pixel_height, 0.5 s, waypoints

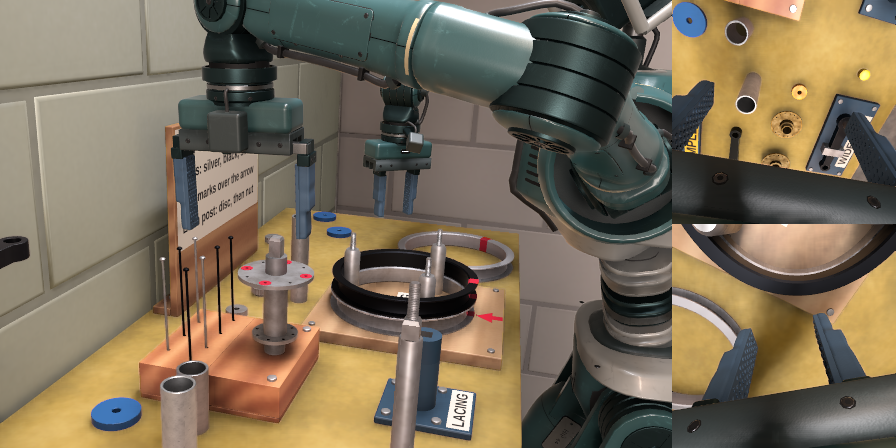R 116 306 1137, -1 100 0, -90 -1 -43, 48. L -83 190 636, 4 100 1, 97 -3 -24, 110. Base. Camera 456, 1 29 96, 100 -4 0

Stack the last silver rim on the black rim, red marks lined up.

R404225083500521500500 L245219266500500500500 B500500500
